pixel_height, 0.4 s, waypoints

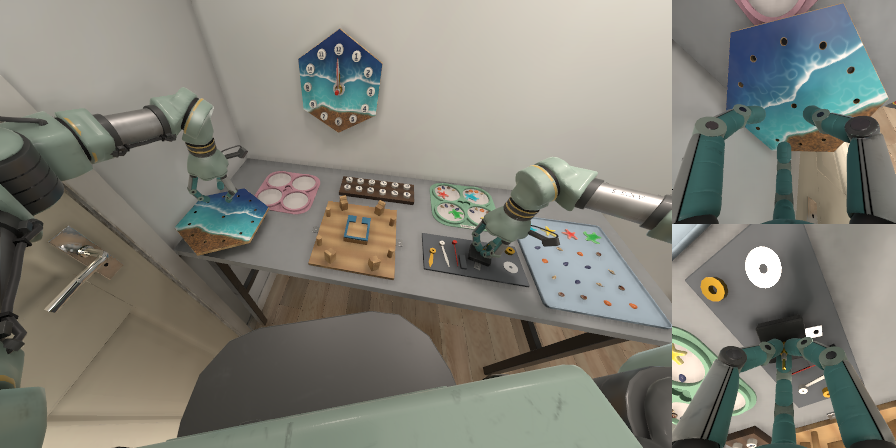R 412 519 353, 0 100 0, -95 0 -31, 2, tips 0 -10 146, 8 4 146, -7 4 147. L -340 434 488, -18 98 7, 91 19 -37, 48, tips 0 32 147, 27 -16 147, -28 -16 147. Base. Camera 562, 0 76 65, 100 0 0

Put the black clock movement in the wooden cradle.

R486241074500483500498t500510494i486493491m515491490 L217193128t500500500i500500500m500500500
